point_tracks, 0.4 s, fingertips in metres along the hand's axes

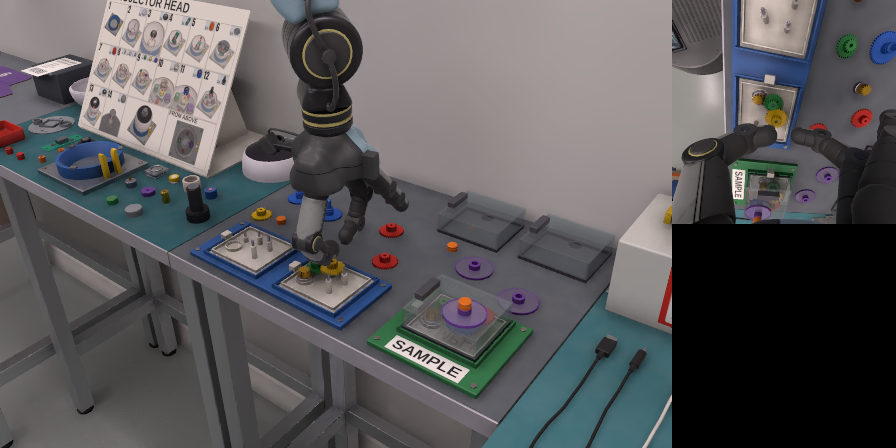R 4 30 903, 7 84 54, 53 -49 69, 16, tips 0 -21 158, 30 122 159, 0 18 160, -30 121 160. Camera 1348, -5 -85 -52
0: (330.9, 166.4, 0.838)
1: (330.6, 252.6, 0.890)
2: (344.8, 238.8, 0.915)
3 thumb: (0.000, -0.021, 0.158)
4 index: (0.030, 0.122, 0.159)
5 middle: (0.000, 0.018, 0.160)
6 ring: (-0.030, 0.121, 0.160)

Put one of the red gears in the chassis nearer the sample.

0: (360.2, 157.2, 0.852)
1: (363.1, 242.8, 0.904)
2: (361.8, 227.6, 0.934)
4 index: (0.030, 0.124, 0.157)
5 middle: (0.000, 0.019, 0.160)
6 ring: (-0.030, 0.125, 0.157)
